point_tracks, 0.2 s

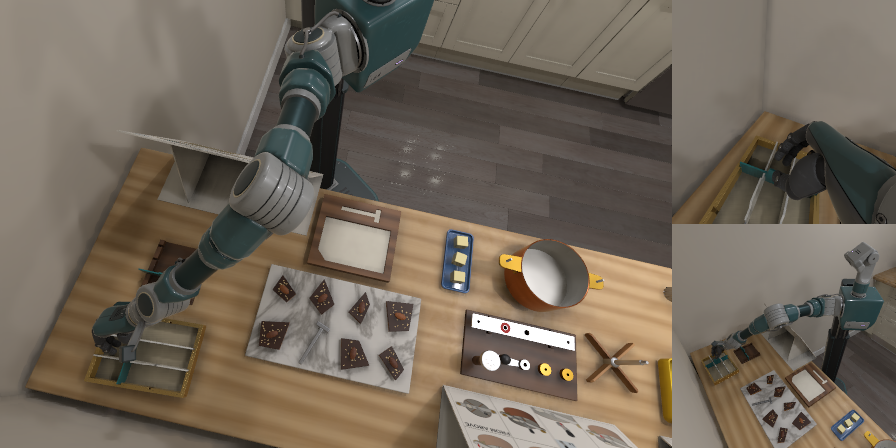R -464 267 780, -21 72 66, -97 -21 -8, 13, tips 15 33 124, 24 60 125, 6 61 125, -10 40 65, -22 40 58. Base. Camera 935, 7 -35 -93
0: (108.8, 315.9, 0.700)
1: (127.9, 347.8, 0.781)
2: (112.4, 345.0, 0.778)
3: (0.015, 0.033, 0.124)
4: (0.024, 0.060, 0.125)
5: (0.006, 0.061, 0.125)
6: (-0.010, 0.040, 0.065)
7: (-0.022, 0.040, 0.058)
base: (0.000, 0.000, 0.000)

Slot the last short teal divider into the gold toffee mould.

0: (104.9, 304.8, 0.691)
1: (128.1, 338.5, 0.771)
2: (111.7, 337.8, 0.767)
3: (0.015, 0.032, 0.124)
5: (0.006, 0.060, 0.125)
6: (-0.010, 0.040, 0.066)
7: (-0.021, 0.039, 0.059)
